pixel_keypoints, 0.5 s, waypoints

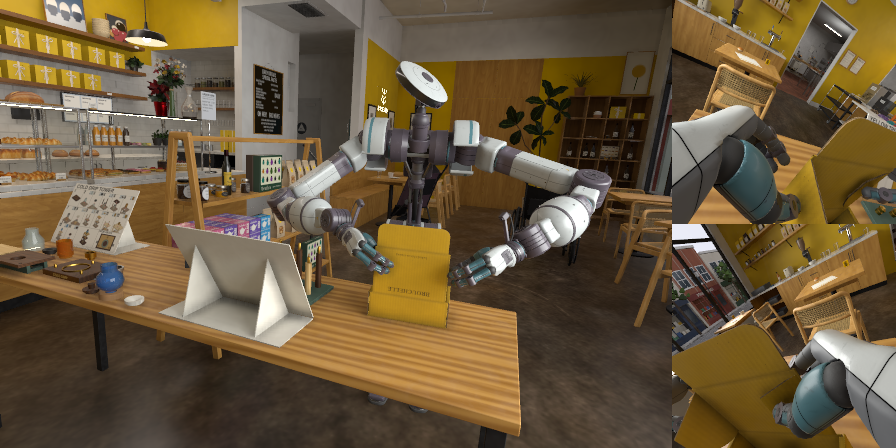R 154 119 1188, 80 58 -15, -30 18 -94, 5, tips 22 47 152, 30 72 154, 5 73 154. L 340 140 1130, -85 40 34, 29 -18 94, 42, tips 21 -27 154, 30 -90 155, 6 -89 155. Base. Camera 530, 4 -98 -21

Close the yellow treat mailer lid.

R518523501551557497549559504t500506498i500495499m500497499 L644546511604566501603572520t501487497i500509498m500505499 B500500500
